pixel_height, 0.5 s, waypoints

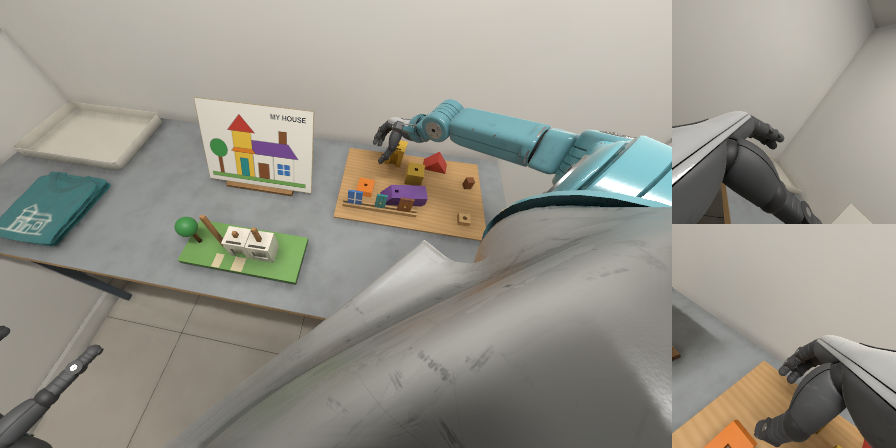R 129 524 583, -44 90 -3, -6 0 100, 62, tips 15 8 124, 21 85 126, 4 85 126. L -381 365 42, 15 1 99, 96 25 -15, 96, tips 15 12 123, 21 -106 124, 4 -106 125. Base. Head -38 58. Camera 642, 0 85 53, 100 0 0

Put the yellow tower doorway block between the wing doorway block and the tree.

R402138105503550518501t500499500i500500500m500500500 L041345277 B500500500
